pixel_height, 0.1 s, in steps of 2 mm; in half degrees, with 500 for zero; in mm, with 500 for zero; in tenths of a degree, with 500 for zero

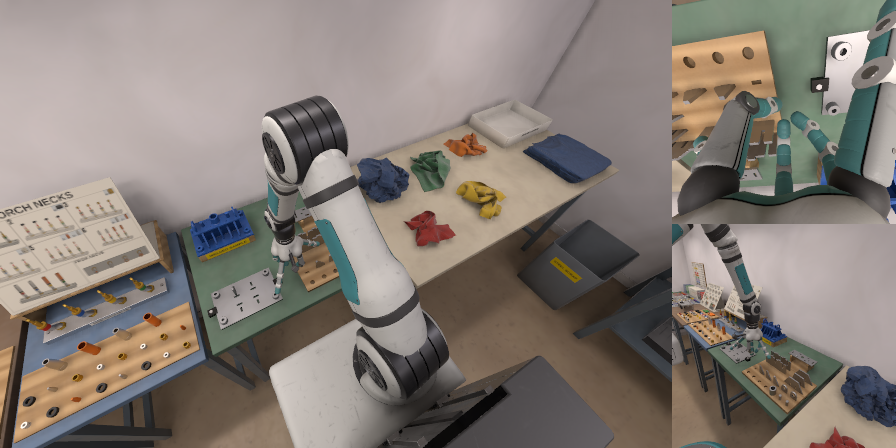R -156 836 486, 0 100 -1, -84 0 54, 18, tips 0 -17 147, 113 -36 129, 10 14 146, -10 14 147, -109 -35 133. Base. Camera 1733, 0 79 62, 100 0 0

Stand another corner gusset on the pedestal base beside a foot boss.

R299259448500519500501t500500500i499500500m500499500r500500500l496499496 B500500500
